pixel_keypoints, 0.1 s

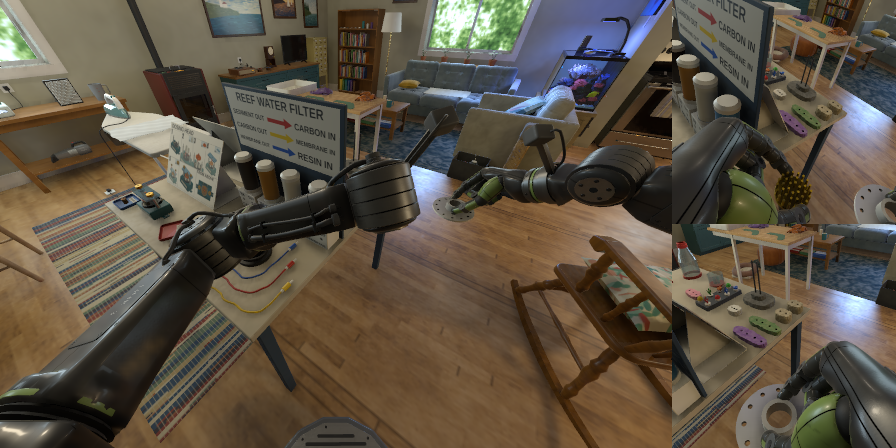R 269 -47 502, -58 48 66, 26 -65 71, 17, tips 15 23 124, 15 66 125, 6 45 62, -10 43 56, -22 41 51. L 127 -50 441, 63 26 73, 51 57 -64, 18, tips 18 -24 124, 18 -67 126, 6 -45 62, -10 -43 56, -22 -42 51. Base. Head 0 42. Camera 622, 0 -74 -67

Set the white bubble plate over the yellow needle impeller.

R677415502619471512618463491t501513497i502488497m500500500r500500500l500500500 L532422502568465512560456490t502474492i502526491m500500500r500500500l500500500 B492561442
